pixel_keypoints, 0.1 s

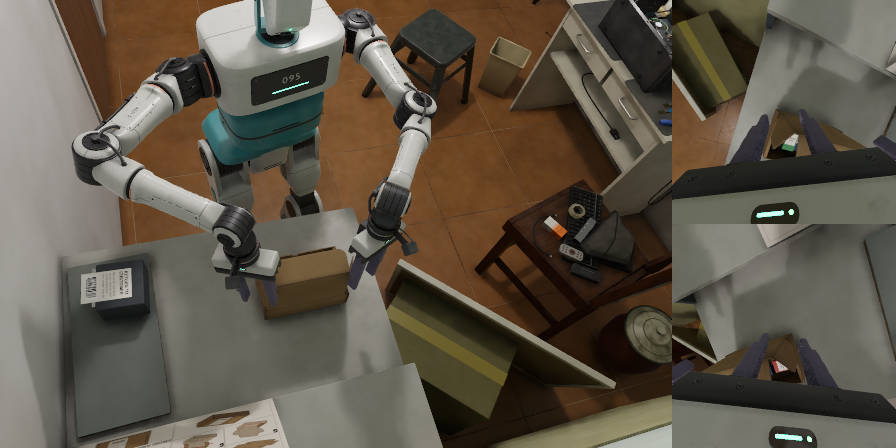R -172 165 1173, 7 62 78, -97 -14 19, 55. L 62 123 1229, -20 66 72, -68 43 -59, 55. Base. Camera 2144, 12 -48 -87

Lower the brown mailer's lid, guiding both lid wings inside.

R415563501440610501409602501 L536528500 B500500500
